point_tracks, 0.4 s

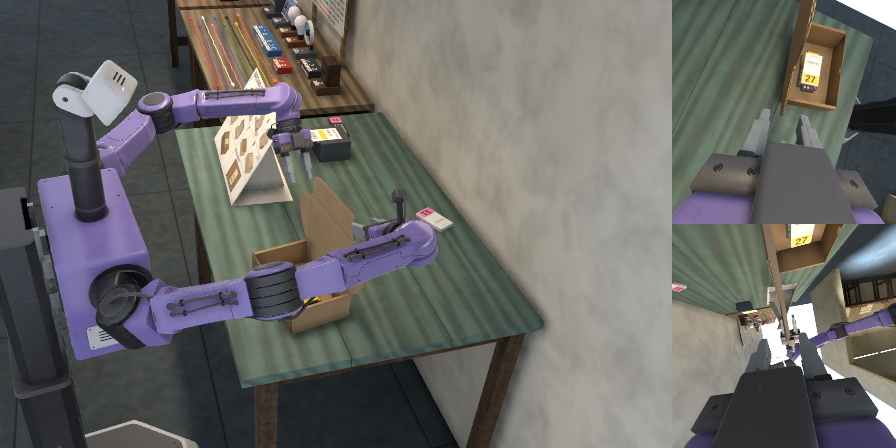R 68 7 1581, -46 -15 87, -88 21 -43, 41. L -97 -124 1852, 20 98 9, -87 22 -44, 40. Base. Camera 1229, 7 -81 -59
0: (392.7, 234.8, 1.476)
1: (376.1, 223.4, 1.594)
2: (353.0, 229.0, 1.568)
10: (289.9, 132.2, 1.840)
11: (288.9, 178.6, 1.838)
12: (308.8, 174.5, 1.865)
base: (0.000, 0.000, 0.000)

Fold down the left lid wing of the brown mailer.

0: (379.3, 230.8, 1.516)
1: (365.4, 218.3, 1.634)
2: (342.7, 226.2, 1.611)
10: (292.0, 148.9, 1.848)
11: (291.7, 195.2, 1.845)
12: (311.0, 190.6, 1.874)
